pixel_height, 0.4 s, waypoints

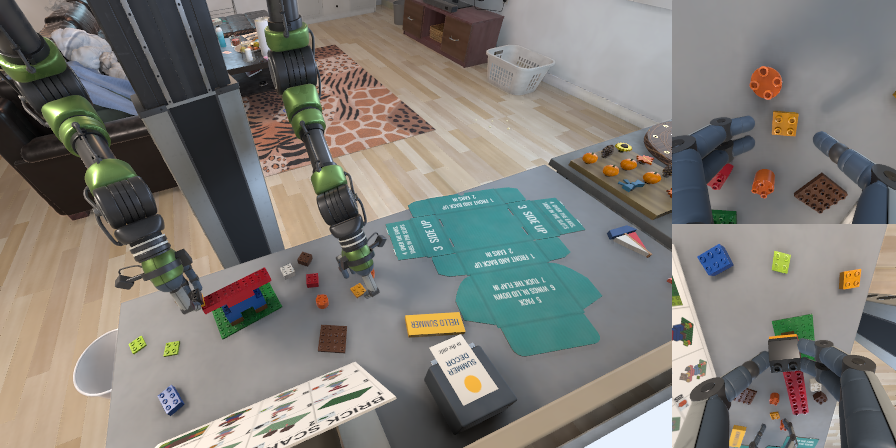R -336 572 346, 6 100 4, -44 -1 90, 26, tips 0 -21 144, 12 22 146, -12 22 146. L 12 700 446, 1 100 0, 53 0 -85, 60, tips 0 39 138, 12 -38 139, -12 -38 139. Base. Camera 735, -5 73 68, 100 6 0

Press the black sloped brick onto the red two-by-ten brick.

R202292155501491499485t500518493i500484495m500485495 L357283034500499500499t500500500i500500500m500500500 B500500500
